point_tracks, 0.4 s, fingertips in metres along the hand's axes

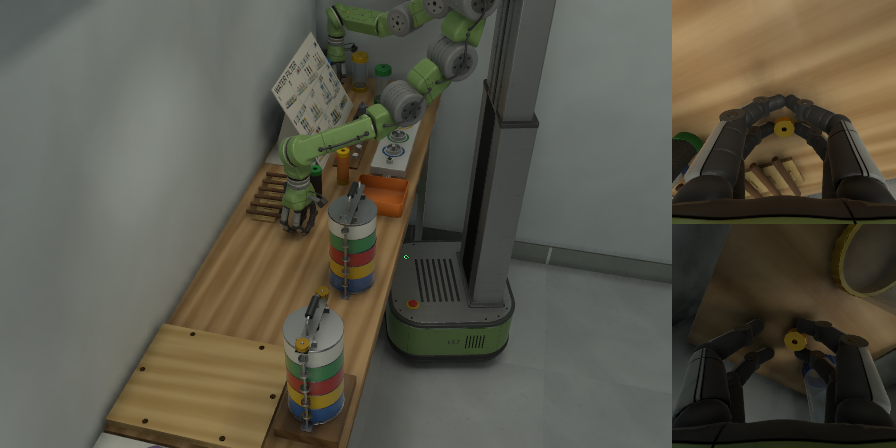R -13 -535 2562, -7 80 60, 44 56 -70, 34, tips 19 -29 146, 18 21 145, -18 20 145, -18 -20 145. L -98 10 1896, 0 77 63, -60 51 -62, 0, tips 18 7 146, 18 -6 146, -18 -17 146, -18 19 146. Base. Camera 1224, -1 -77 -63
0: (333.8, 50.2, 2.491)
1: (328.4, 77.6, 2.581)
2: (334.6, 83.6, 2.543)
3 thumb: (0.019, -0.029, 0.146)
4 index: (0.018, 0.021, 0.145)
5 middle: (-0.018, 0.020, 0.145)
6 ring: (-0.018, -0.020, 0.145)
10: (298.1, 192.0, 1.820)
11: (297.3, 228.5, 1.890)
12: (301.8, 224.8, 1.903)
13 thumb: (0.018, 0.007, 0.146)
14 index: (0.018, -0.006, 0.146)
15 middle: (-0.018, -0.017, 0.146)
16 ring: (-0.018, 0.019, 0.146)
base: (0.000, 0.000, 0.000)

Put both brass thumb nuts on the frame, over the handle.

0: (333.0, 49.3, 2.496)
1: (327.2, 76.3, 2.588)
2: (334.0, 83.0, 2.547)
3 thumb: (0.019, -0.028, 0.147)
4 index: (0.018, 0.028, 0.147)
5 middle: (-0.018, 0.028, 0.147)
6 ring: (-0.018, -0.028, 0.147)
10: (298.1, 191.9, 1.820)
11: (297.3, 228.4, 1.890)
12: (301.8, 224.7, 1.902)
13 thumb: (0.018, 0.005, 0.145)
14 index: (0.018, -0.002, 0.145)
15 middle: (-0.018, -0.012, 0.145)
16 ring: (-0.018, 0.014, 0.145)
